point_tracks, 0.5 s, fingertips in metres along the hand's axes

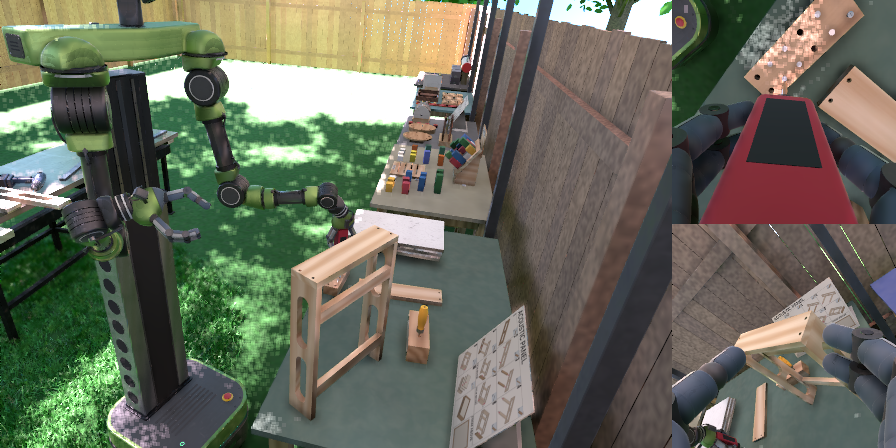R -309 -11 1008, 96 26 7, -20 88 -43, 54, tips 0 -36 145, 12 35 146, -12 35 146. L 18 88 1750, -8 89 46, 93 -11 36, 35, tips 0 25 144, 12 -27 146, -12 -27 146. Base. Camera 1867, 6 -89 -46
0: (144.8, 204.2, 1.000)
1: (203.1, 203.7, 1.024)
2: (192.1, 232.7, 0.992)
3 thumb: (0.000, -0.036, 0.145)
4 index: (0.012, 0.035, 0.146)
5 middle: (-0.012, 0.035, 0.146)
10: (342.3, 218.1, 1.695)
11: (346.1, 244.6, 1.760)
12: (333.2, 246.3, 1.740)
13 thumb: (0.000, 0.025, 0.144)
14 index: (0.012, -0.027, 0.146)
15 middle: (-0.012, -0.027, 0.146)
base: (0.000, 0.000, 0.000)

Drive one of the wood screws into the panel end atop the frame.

0: (144.7, 204.3, 1.000)
1: (203.1, 203.6, 1.024)
2: (192.0, 232.8, 0.992)
4 index: (0.012, 0.036, 0.146)
5 middle: (-0.012, 0.036, 0.146)
10: (342.0, 220.3, 1.700)
11: (344.1, 246.8, 1.762)
12: (334.6, 248.1, 1.747)
13 thumb: (0.000, -0.014, 0.123)
14 index: (0.012, 0.010, 0.129)
15 middle: (-0.012, 0.009, 0.130)
